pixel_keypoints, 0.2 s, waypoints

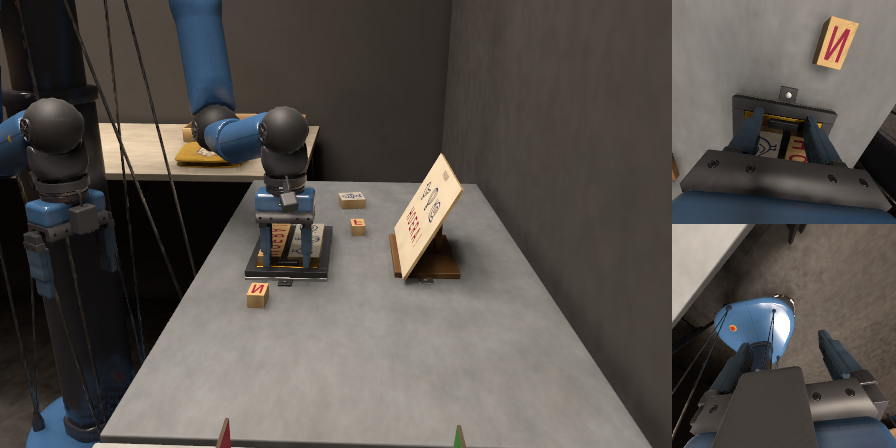R -385 76 854, -1 94 35, -52 30 -80, 94. L -84 60 986, -1 93 36, -100 -2 3, 56. Base. Camera 439, 1 -94 -35

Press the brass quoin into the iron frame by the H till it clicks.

R231461500 L446427493426527494469529492 B500500500
